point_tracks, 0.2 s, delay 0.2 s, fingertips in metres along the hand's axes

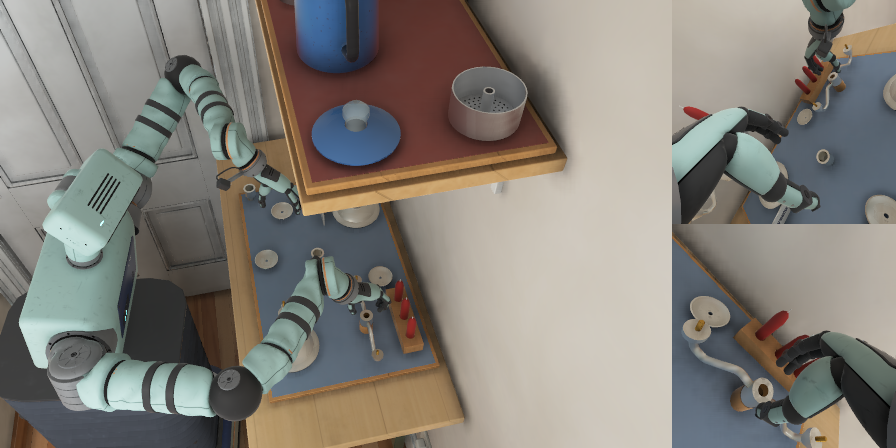R 69 190 1353, 2 63 78, 98 -17 11, 46, tips 13 10 105, 20 68 106, 5 69 105. L -127 -41 1375, 2 63 78, -98 -12 13, 70, tips 12 2 105, 20 -80 106, 6 -81 105. Base. Camera 1273, -3 -63 -78
0: (366.5, 277.7, 1.260)
1: (351.4, 310.1, 1.349)
2: (379.6, 304.6, 1.357)
3 thumb: (0.013, 0.010, 0.105)
4 index: (0.020, 0.068, 0.106)
5 middle: (0.005, 0.069, 0.105)
10: (274.3, 168.5, 1.282)
11: (260.6, 202.9, 1.380)
12: (298.7, 207.5, 1.369)
13 thumb: (0.012, 0.002, 0.105)
14 index: (0.020, -0.080, 0.106)
15 middle: (0.006, -0.081, 0.105)
base: (0.000, 0.000, 0.000)

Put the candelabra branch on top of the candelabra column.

0: (366.2, 278.2, 1.261)
1: (351.0, 310.6, 1.351)
2: (379.4, 305.0, 1.358)
3 thumb: (0.013, 0.009, 0.105)
4 index: (0.020, 0.068, 0.105)
10: (274.7, 168.7, 1.281)
11: (261.0, 203.0, 1.380)
12: (299.0, 207.7, 1.369)
13 thumb: (0.013, 0.002, 0.104)
14 index: (0.020, -0.081, 0.106)
